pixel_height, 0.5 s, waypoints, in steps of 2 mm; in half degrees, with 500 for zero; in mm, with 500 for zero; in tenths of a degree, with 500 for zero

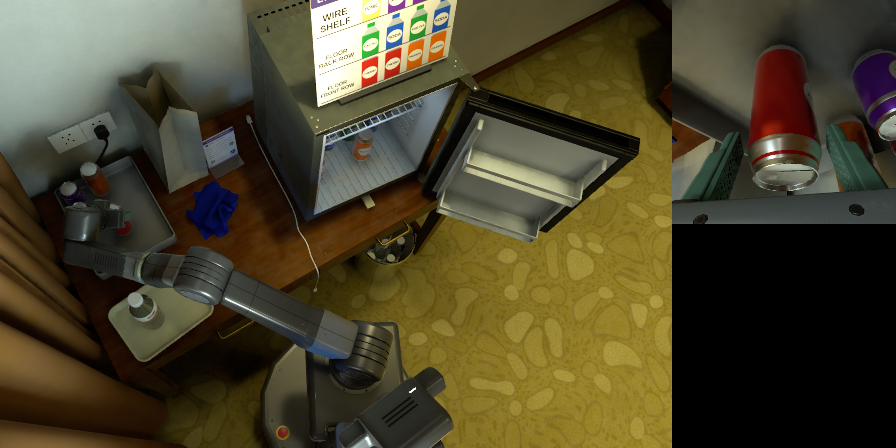R -480 1469 614, 3 88 47, -100 0 5, 65. Base. Camera 2343, 8 92 38, 100 -9 0

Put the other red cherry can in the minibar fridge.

R113214437501500500477
